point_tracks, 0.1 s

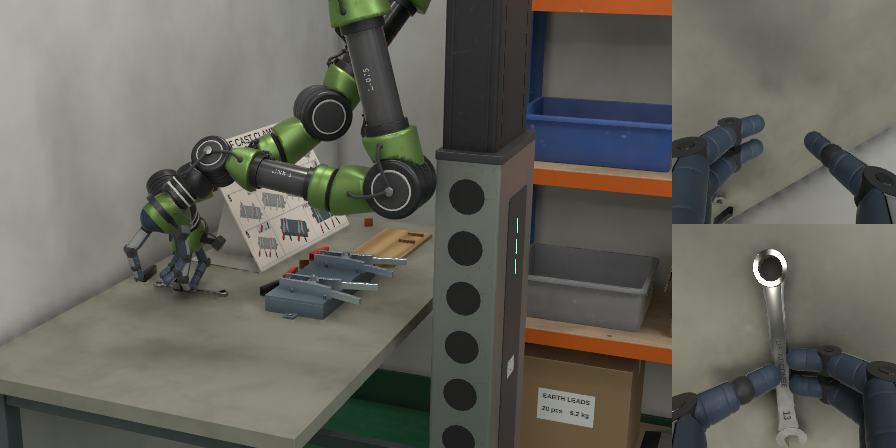R -299 136 2203, 0 96 29, -39 27 -88, 4, tips 0 -11 129, 12 10 131, -12 11 130. L -330 89 1918, -26 91 32, -86 -6 -51, 34, tips 0 26 146, 12 -25 147, -12 -25 147. Base. Camera 1549, 0 -96 -28
0: (188.6, 233.5, 2.168)
1: (193.8, 286.8, 2.214)
2: (187.9, 290.6, 2.192)
3: (0.000, -0.011, 0.129)
4: (0.012, 0.010, 0.131)
5: (-0.012, 0.011, 0.130)
10: (165.9, 211.5, 1.880)
11: (138.1, 271.8, 1.905)
12: (166.4, 273.1, 1.932)
13: (0.000, 0.026, 0.146)
14: (0.012, -0.025, 0.147)
15: (-0.012, -0.025, 0.147)
base: (0.000, 0.000, 0.000)

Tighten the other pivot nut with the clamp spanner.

0: (188.5, 232.5, 2.168)
1: (193.3, 286.2, 2.212)
2: (188.3, 289.3, 2.194)
3: (0.000, -0.007, 0.127)
4: (0.012, 0.007, 0.129)
5: (-0.012, 0.006, 0.128)
10: (165.9, 211.6, 1.880)
11: (138.0, 271.9, 1.905)
12: (166.4, 273.1, 1.932)
15: (-0.012, -0.026, 0.147)
